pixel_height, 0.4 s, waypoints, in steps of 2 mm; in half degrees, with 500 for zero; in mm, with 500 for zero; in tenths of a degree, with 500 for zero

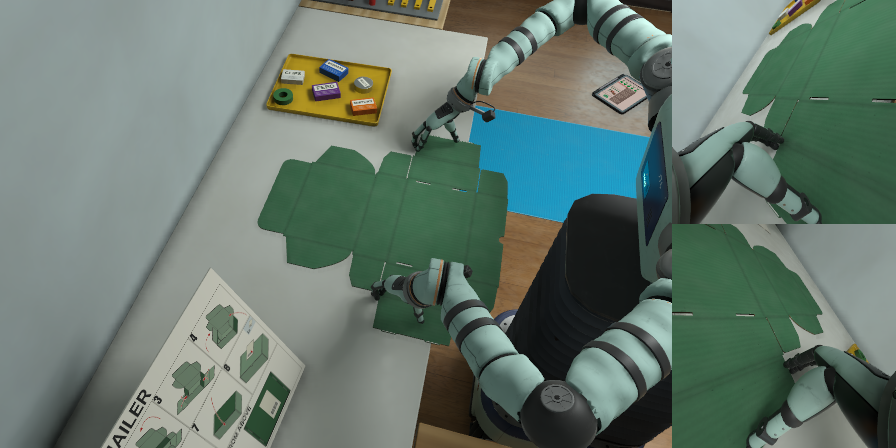R 257 995 996, 10 99 1, -98 10 -17, 81, tips 13 -11 103, 18 88 105, 3 89 105. L 133 995 540, 8 99 -8, 76 -11 -64, 81, tips 13 11 103, 18 -89 104, 4 -89 105. Base. Camera 1812, 1 80 60, 100 -1 0

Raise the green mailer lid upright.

R427130420501486504500t500500500i500501500m500500500 L405286421500515502500t500500500i500499499m500500500 B500500500
